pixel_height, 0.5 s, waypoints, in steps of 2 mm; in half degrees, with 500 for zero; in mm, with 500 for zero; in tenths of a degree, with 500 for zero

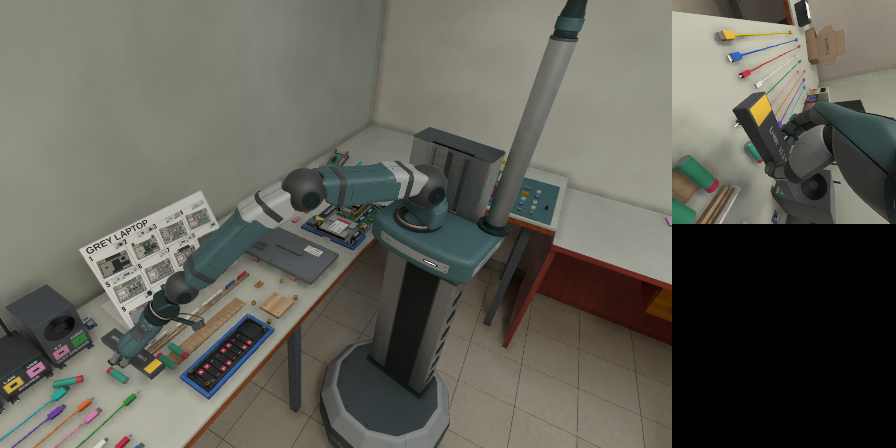R -455 824 566, -43 86 27, -54 0 -84, 35, tips 15 21 124, 24 71 125, 7 71 125. Base. Camera 1737, 3 58 81, 100 -5 0

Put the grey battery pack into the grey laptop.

R196304457501518500485t501521495i499490497m500490497 B500500500
